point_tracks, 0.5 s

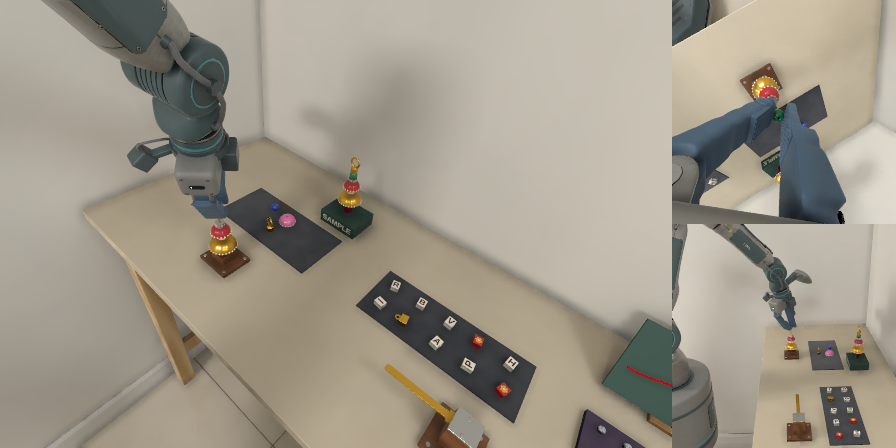R -193 -38 564, -14 48 87, -8 -88 47, 13. Camera 503, 10 -74 -66
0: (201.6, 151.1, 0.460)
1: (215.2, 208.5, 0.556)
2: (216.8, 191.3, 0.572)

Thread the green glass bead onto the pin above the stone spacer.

0: (201.4, 157.3, 0.469)
1: (214.8, 212.3, 0.565)
2: (216.4, 196.2, 0.580)
